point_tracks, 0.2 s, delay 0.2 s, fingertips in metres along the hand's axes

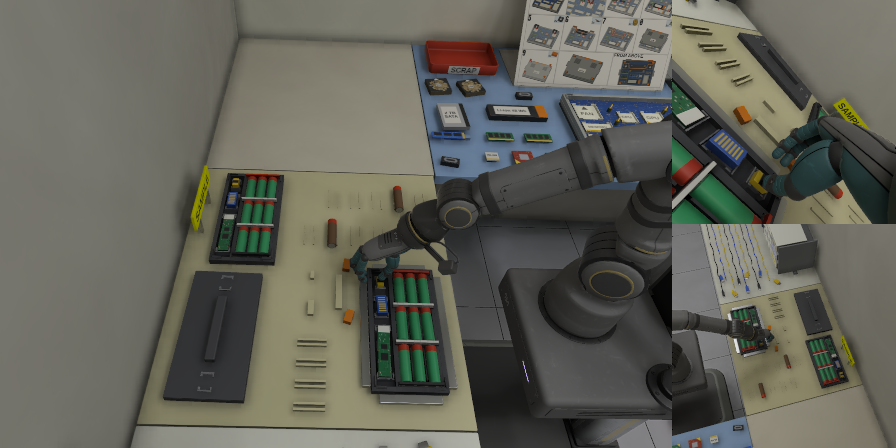R 68 93 871, -8 64 77, -100 -6 -6, 20, tips 13 23 105, 20 56 106, 5 56 105. Base. Camera 1558, 4 -64 -76
0: (382.8, 233.0, 0.779)
1: (383.2, 274.6, 0.872)
2: (361.3, 273.5, 0.870)
3 thumb: (0.013, 0.023, 0.105)
4 index: (0.020, 0.056, 0.106)
5 middle: (0.005, 0.056, 0.105)
base: (0.000, 0.000, 0.000)

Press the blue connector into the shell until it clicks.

0: (383.8, 253.4, 0.741)
1: (384.7, 294.7, 0.834)
2: (359.8, 293.4, 0.831)
3 thumb: (0.013, 0.021, 0.105)
5 middle: (0.005, 0.057, 0.105)
base: (0.000, 0.000, 0.001)
